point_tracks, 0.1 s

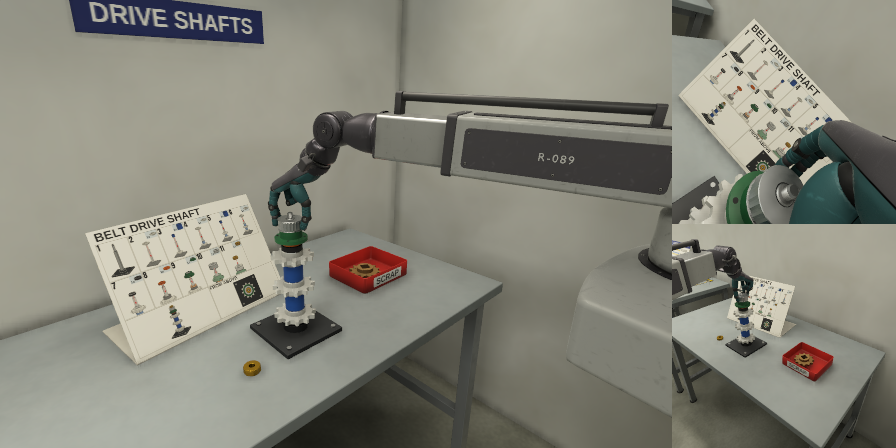R -101 -6 880, 2 94 34, -87 -15 48, 53, tips 16 12 122, 24 80 123, 7 80 123, -8 29 64, -17 31 56. Base. Camera 560, -1 -94 -33
0: (285.4, 166.3, 0.839)
1: (302.6, 222.9, 0.862)
2: (275.5, 218.0, 0.897)
3: (0.016, 0.012, 0.122)
4: (0.024, 0.080, 0.123)
5: (0.007, 0.080, 0.123)
6: (-0.008, 0.029, 0.064)
7: (-0.017, 0.031, 0.056)
base: (0.000, 0.000, 0.000)

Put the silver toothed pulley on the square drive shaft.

0: (285.5, 166.3, 0.839)
1: (305.7, 223.4, 0.859)
2: (272.9, 217.3, 0.901)
3: (0.015, 0.004, 0.121)
4: (0.024, 0.089, 0.122)
5: (0.007, 0.089, 0.123)
6: (-0.008, 0.029, 0.072)
7: (-0.017, 0.031, 0.063)
